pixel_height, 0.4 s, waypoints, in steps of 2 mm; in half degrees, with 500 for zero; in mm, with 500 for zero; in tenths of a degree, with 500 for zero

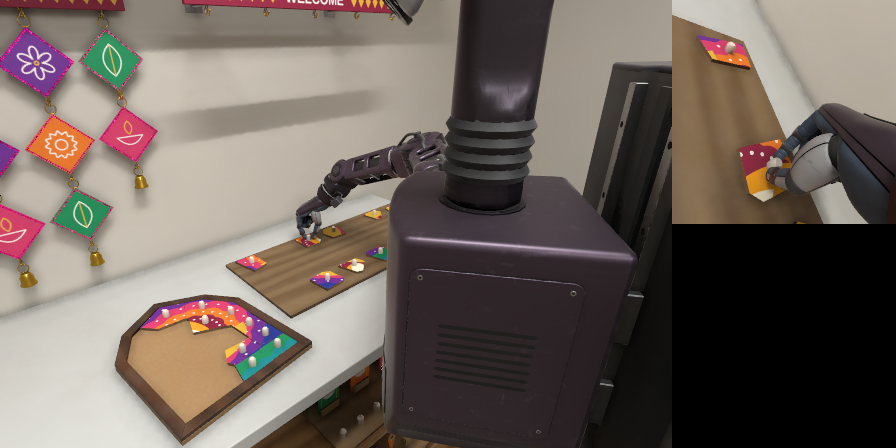R -88 463 980, -5 100 1, -98 -5 20, 3, tips 12 27 104, 13 49 106, 5 37 61, -8 34 54, -18 33 49. Base. Camera 1255, -1 40 91, 100 3 0

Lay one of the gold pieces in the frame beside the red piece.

R307225410500500500497t500503499i501498500m500500500r500500500l500500501 B500500500
